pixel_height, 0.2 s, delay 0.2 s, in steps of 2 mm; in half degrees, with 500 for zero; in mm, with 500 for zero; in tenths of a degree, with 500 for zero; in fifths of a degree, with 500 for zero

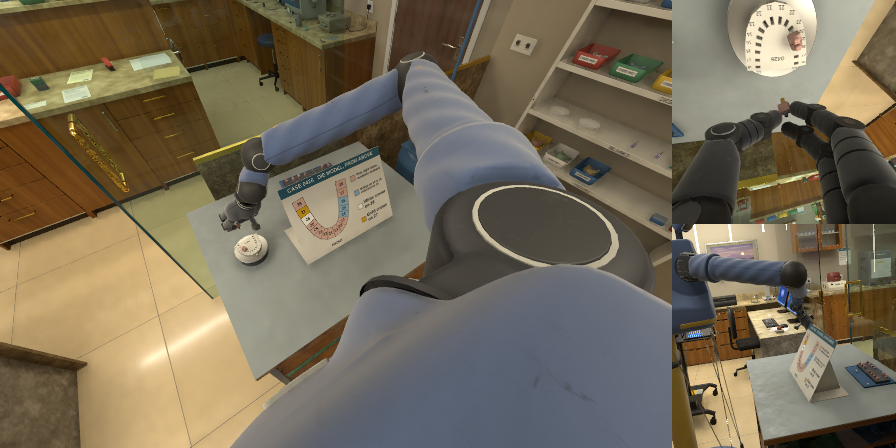R -349 705 559, -47 84 26, -75 -23 -62, 3, tips 0 -14 177, 15 16 178, -15 7 178. Base. Head -45 52. Camera 1727, 0 79 61, 100 0 0

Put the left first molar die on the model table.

R236232506507510512497t500505498i500495498m500498499 B500500500
